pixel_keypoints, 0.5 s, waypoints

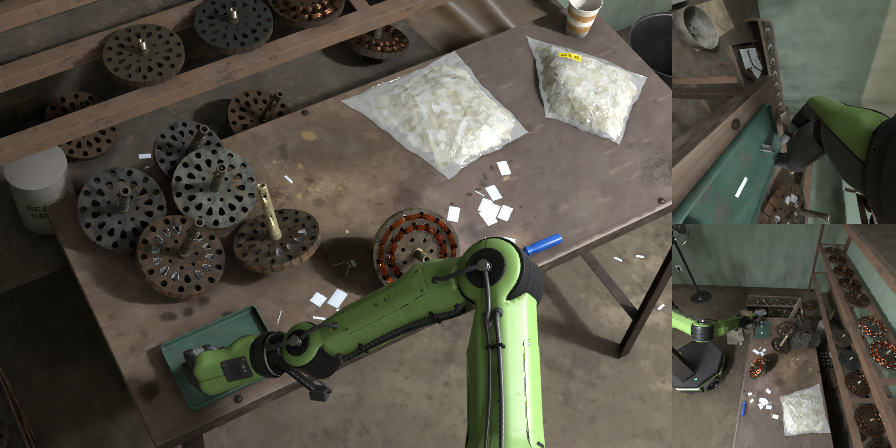R -199 206 1566, -43 -14 89, -84 43 -34, 9, tips 15 30 124, 15 64 126, 6 44 75, -10 40 66. Camera 1447, 3 -58 -82

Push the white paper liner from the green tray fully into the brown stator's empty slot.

R397727507380699509361715507t500500500i500501500m500500500r500500500
